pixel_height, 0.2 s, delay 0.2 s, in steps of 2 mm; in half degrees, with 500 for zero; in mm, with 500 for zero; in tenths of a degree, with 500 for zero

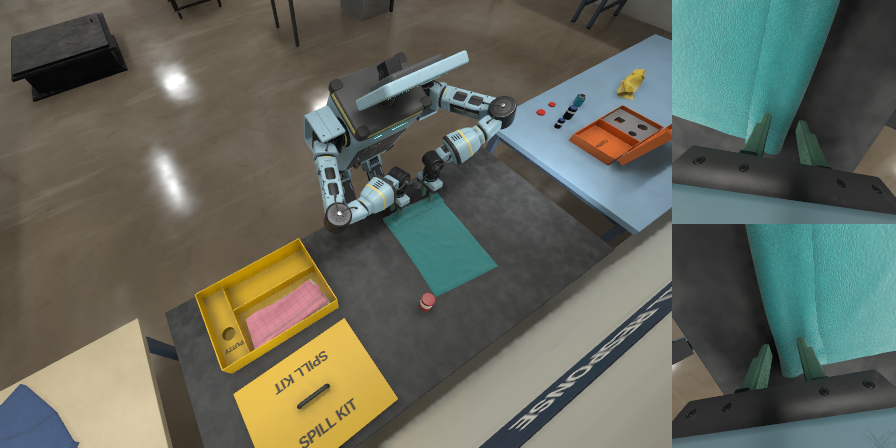R 208 1136 772, 5 99 -10, 51 -11 -85, 36. L 360 1138 851, 7 99 -10, -51 12 85, 36. Base. Camera 1973, -5 85 53, 100 6 0

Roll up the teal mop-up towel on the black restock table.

R395214406490500494494 L426199405490500494494 B500500500
